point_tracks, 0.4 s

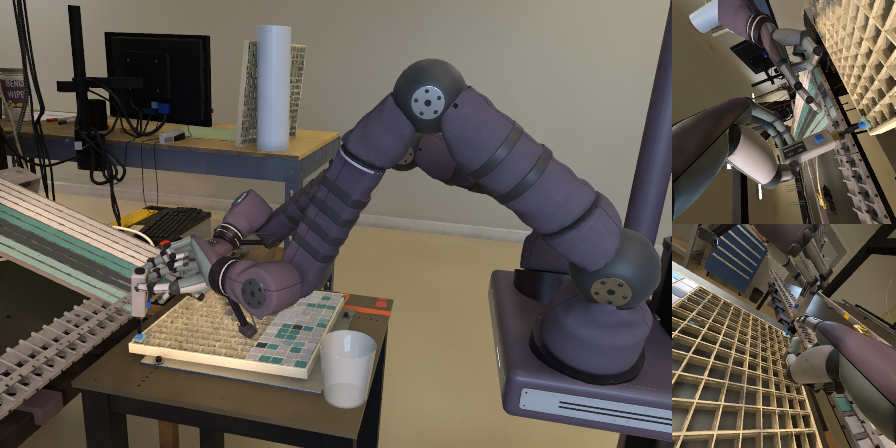R -283 175 1107, -22 97 0, -48 -11 -87, 0, tips 27 84 93, 27 159 110, 5 31 67, -8 30 61, -22 30 56. L -325 95 926, -98 18 2, 7 50 -86, 23, tips 15 -22 139, 24 -60 141, 7 -60 141, -9 -36 58, -23 -35 52. Camera 526, 5 -96 -29
0: (210.6, 251.4, 1.108)
1: (200.8, 308.2, 1.116)
2: (193.9, 308.4, 1.099)
3: (0.027, 0.084, 0.093)
4: (0.027, 0.159, 0.110)
5: (0.005, 0.031, 0.067)
6: (-0.008, 0.030, 0.061)
7: (-0.022, 0.030, 0.056)
10: (213.9, 266.1, 0.924)
11: (142.5, 285.8, 0.908)
12: (148.3, 271.1, 0.945)
13: (0.015, -0.022, 0.139)
14: (0.024, -0.060, 0.141)
15: (0.007, -0.060, 0.141)
16: (-0.009, -0.036, 0.058)
17: (-0.023, -0.035, 0.052)

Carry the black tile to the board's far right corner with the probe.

3: (0.027, 0.084, 0.092)
4: (0.027, 0.159, 0.111)
10: (213.5, 263.3, 0.921)
11: (143.5, 282.6, 0.911)
12: (147.0, 273.3, 0.935)
13: (0.016, -0.039, 0.136)
14: (0.023, -0.051, 0.138)
15: (0.006, -0.052, 0.138)
16: (-0.009, -0.037, 0.058)
